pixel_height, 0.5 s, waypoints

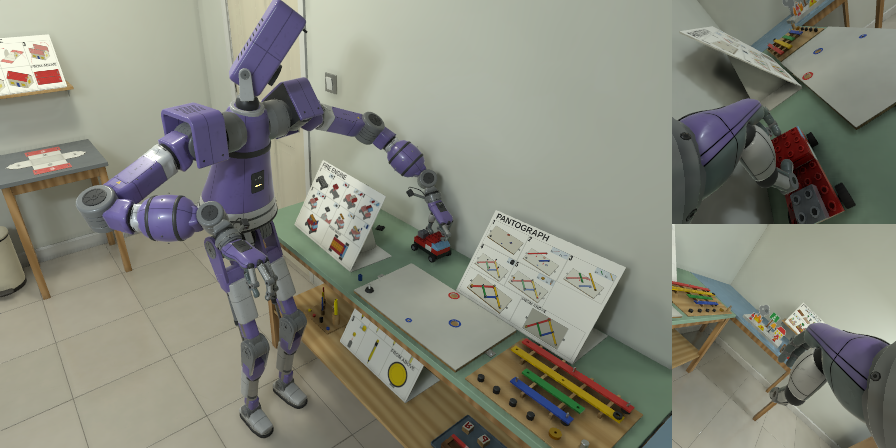R -179 692 913, 22 91 -34, 69 -40 -61, 42, tips 15 18 124, 24 75 125, 6 76 125, -10 40 66. L 368 916 1537, -4 100 -2, -54 -1 84, 27, tips 16 -18 107, 16 -76 107, 6 -45 62, -10 -43 55. Base. Camera 981, 0 48 87, 100 1 0

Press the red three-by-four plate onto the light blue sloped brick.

R262292289500500500499t500500500i500500500r500500500 L436238061500498500485t501495499i501506498m500500500r500500500 B500500500
